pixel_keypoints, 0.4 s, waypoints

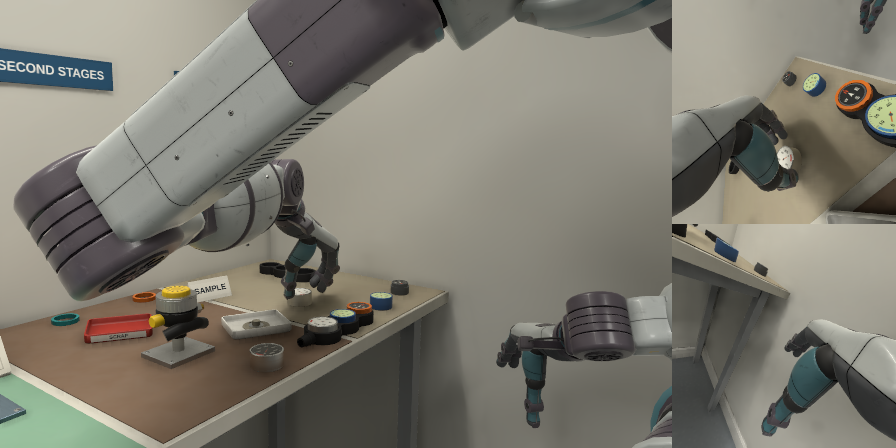R 328 290 960, -9 89 44, -3 -45 89, 119, tips 21 -14 152, 30 130 154, 6 130 155. L -61 124 1076, -23 90 37, -70 11 -70, 59, tips 21 -18 153, 30 -97 154, 6 -98 154. Base. Camera 1184, 1 -99 -16

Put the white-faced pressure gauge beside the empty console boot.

R699659499695784500670701500t500500500i500500500 L482518502453604500484591504t500500500i500500500m500500500 B500500500
